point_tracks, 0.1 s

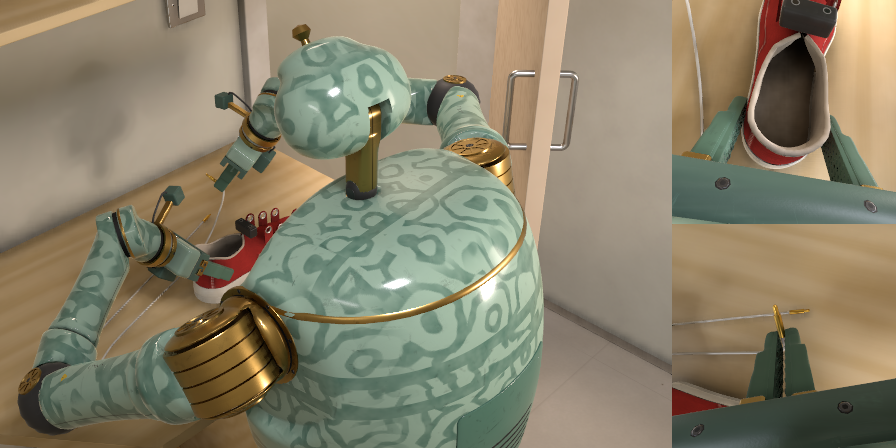R -202 -75 1752, -52 59 61, 29 -55 78, 5. L -207 66 1626, 53 24 81, 71 40 -58, 63. Base. Camera 1041, -1 -82 -57
0: (254.0, 137.6, 1.679)
1: (219.6, 184.4, 1.743)
2: (224.9, 177.3, 1.762)
10: (161.3, 246.8, 1.529)
11: (226.4, 273.6, 1.602)
12: (194.7, 252.2, 1.651)
base: (0.000, 0.000, 0.000)

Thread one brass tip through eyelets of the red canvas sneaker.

0: (260.1, 133.0, 1.684)
1: (223.4, 181.5, 1.739)
2: (224.3, 174.6, 1.755)
10: (161.3, 246.8, 1.529)
11: (224.5, 272.2, 1.605)
12: (196.4, 253.3, 1.648)
